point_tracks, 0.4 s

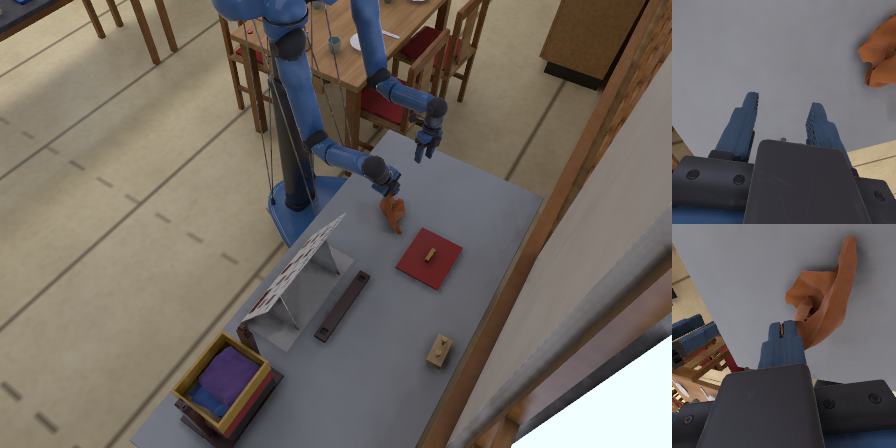R 208 -123 1716, 39 23 89, -57 82 3, 2. L 343 -264 1898, -9 69 72, -80 38 -47, 50. Base. Camera 1531, 0 -58 -82
0: (383.2, 177.6, 1.609)
1: (395.2, 185.7, 1.715)
2: (391.7, 190.8, 1.716)
10: (429.5, 130.7, 1.812)
11: (415.9, 158.7, 1.882)
12: (428.6, 153.1, 1.915)
base: (0.000, 0.000, 0.000)

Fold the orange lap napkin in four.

0: (382.8, 178.1, 1.610)
1: (394.7, 186.5, 1.716)
2: (391.5, 191.1, 1.717)
10: (428.4, 132.4, 1.811)
11: (415.2, 160.4, 1.882)
12: (427.6, 154.5, 1.915)
